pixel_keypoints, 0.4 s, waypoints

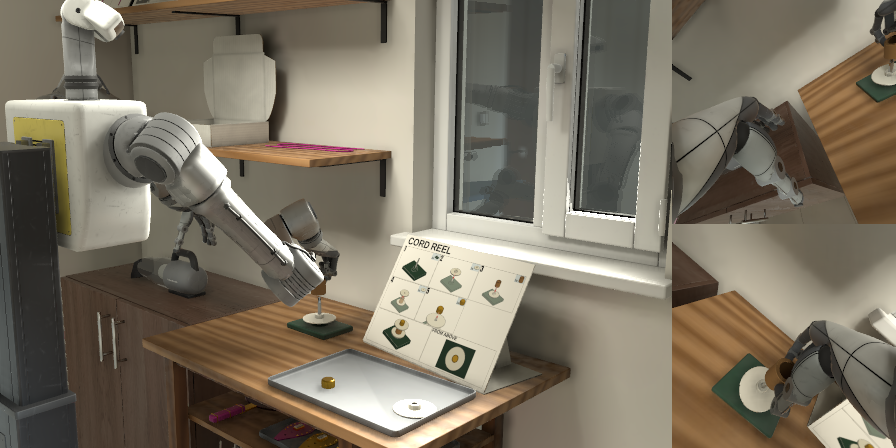R -45 164 2064, -2 98 21, 59 -15 80, 21, tips 15 23 122, 18 73 123, 7 48 68, -11 46 61. L -389 57 2137, 1 98 19, -61 16 -78, 104, tips 9 10 133, 25 -112 135, 6 -113 135, -11 -113 131. Base. Camera 673, -1 -98 -19

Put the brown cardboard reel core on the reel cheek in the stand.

R484528500480593504486590498t500508499i501491497m500500500r500499500 L358466500t500500500i500500500m500500500r500500500 B500500500
